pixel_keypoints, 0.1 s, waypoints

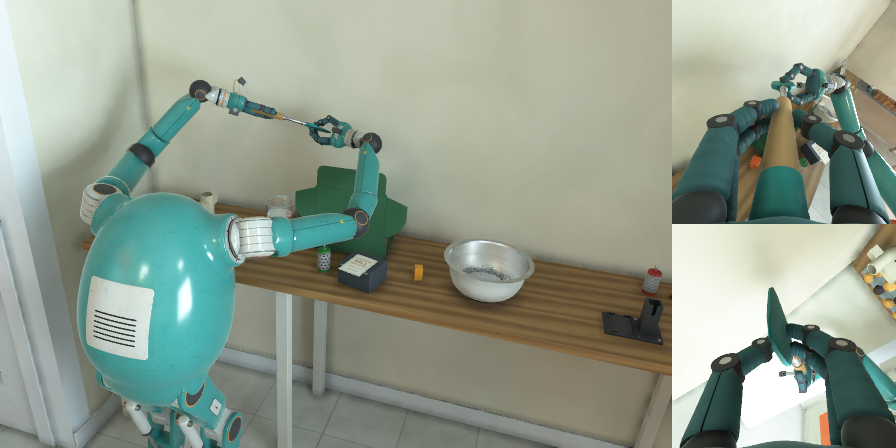R -67 -328 2010, -76 -31 57, -42 90 -6, 4, tips 0 -11 145, 12 9 145, -12 12 146. L -217 -369 1961, 92 23 33, 31 10 -95, 15, tips 0 16 145, 12 -14 147, -12 -17 147. Base. Camera 1027, 3 -89 -45

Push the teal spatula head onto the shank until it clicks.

R505366499480351499478357499t500531481i500483492m500465478 L399318500435333504434334497t500474487i500518491m500520492 B500500500
